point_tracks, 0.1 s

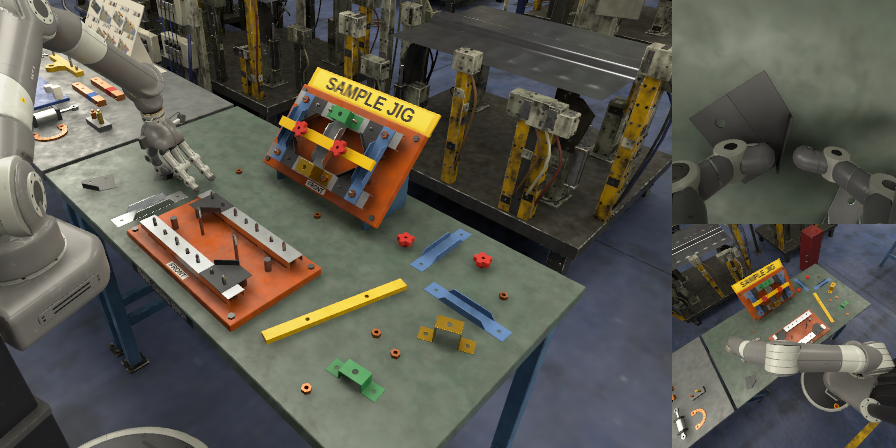R -465 -137 1516, 9 79 60, 85 25 -46, 16, tips 0 -21 157, 30 122 160, 0 18 160, -30 122 160. Base. Camera 812, 1 -80 -60
0: (159.8, 137.6, 1.444)
1: (167.5, 173.7, 1.524)
2: (176.4, 176.3, 1.508)
3: (0.000, -0.021, 0.157)
4: (0.030, 0.122, 0.160)
5: (0.000, 0.018, 0.160)
6: (-0.030, 0.122, 0.160)
base: (0.000, 0.000, 0.000)

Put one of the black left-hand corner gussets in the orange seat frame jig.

0: (160.0, 138.0, 1.445)
1: (168.7, 174.5, 1.523)
2: (175.7, 176.5, 1.510)
3: (0.000, -0.018, 0.158)
4: (0.030, 0.126, 0.156)
5: (0.000, 0.013, 0.160)
6: (-0.030, 0.125, 0.156)
